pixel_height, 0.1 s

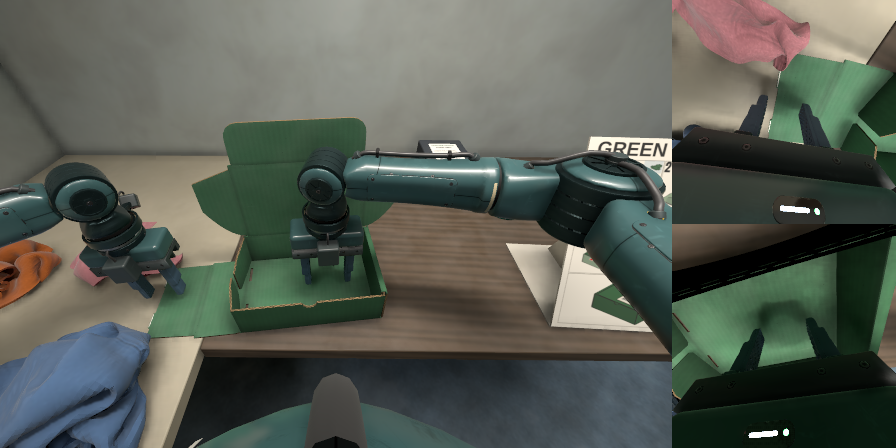R -15 412 320, 0 100 0, 100 0 9, 60. L -303 415 294, 7 100 2, 99 -7 10, 45. Base. Head 0 42. Camera 443, 0 67 74, 100 0 0

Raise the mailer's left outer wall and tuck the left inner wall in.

R327279015500500500500 L164289024500500500500 B500500500 E501500
